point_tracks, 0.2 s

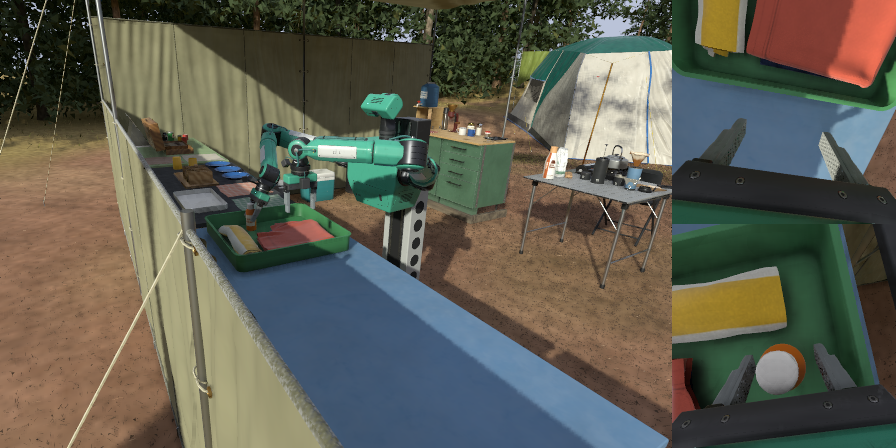R -380 -34 1810, -43 90 6, -51 -30 81, 70. L -126 -60 1454, -3 94 34, 86 -15 48, 88. Base. Camera 670, 3 -94 -34
0: (260.5, 190.8, 1.803)
1: (252.8, 218.3, 1.774)
2: (245.9, 212.6, 1.847)
10: (299.4, 172.9, 1.413)
11: (312.9, 204.1, 1.480)
12: (285.5, 208.0, 1.428)
base: (0.000, 0.000, 0.000)

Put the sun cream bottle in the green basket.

0: (260.7, 190.4, 1.802)
1: (253.0, 217.9, 1.774)
2: (246.1, 212.1, 1.847)
10: (299.4, 172.9, 1.413)
11: (312.9, 204.1, 1.480)
12: (285.6, 208.0, 1.428)
